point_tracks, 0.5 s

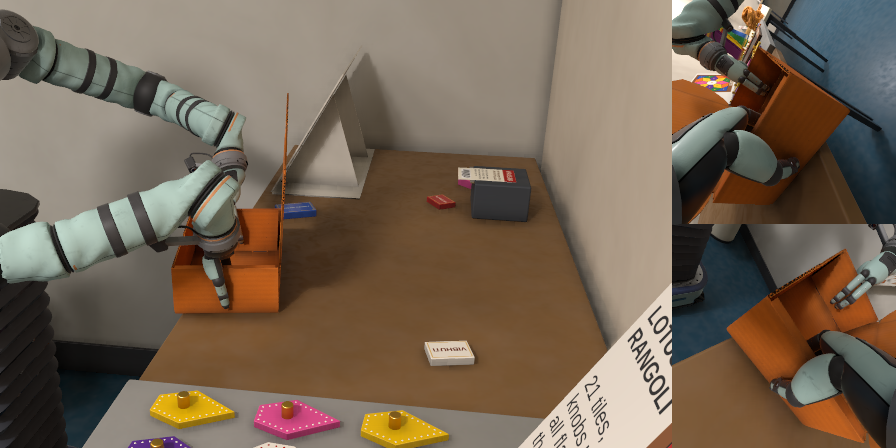R -165 116 1117, 15 97 20, -8 -19 98, 3, tips 13 37 102, 16 53 103, 4 54 103. L -178 20 1335, 20 94 28, -6 -28 96, 17, tips 13 -34 102, 17 -64 105, 3 -64 104. Base. Camera 556, 2 -92 -38
0: (210.0, 222.7, 1.094)
1: (223.9, 302.9, 1.106)
2: (224.9, 298.3, 1.129)
3: (0.013, 0.037, 0.102)
4: (0.016, 0.053, 0.103)
5: (0.004, 0.054, 0.103)
10: (218.9, 169.6, 1.301)
11: (235.9, 231.0, 1.353)
12: (234.5, 237.1, 1.317)
13: (0.013, -0.034, 0.102)
14: (0.017, -0.064, 0.105)
15: (0.003, -0.064, 0.104)
base: (0.000, 0.000, 0.000)

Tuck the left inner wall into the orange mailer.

0: (210.6, 228.6, 1.096)
1: (223.9, 308.4, 1.109)
2: (224.8, 304.5, 1.129)
3: (0.018, 0.067, 0.082)
4: (0.017, 0.034, 0.096)
5: (0.004, 0.046, 0.100)
10: (219.4, 170.2, 1.299)
11: (236.0, 233.0, 1.343)
12: (235.2, 236.3, 1.324)
13: (0.018, -0.068, 0.082)
14: (0.017, -0.042, 0.099)
15: (0.004, -0.054, 0.102)
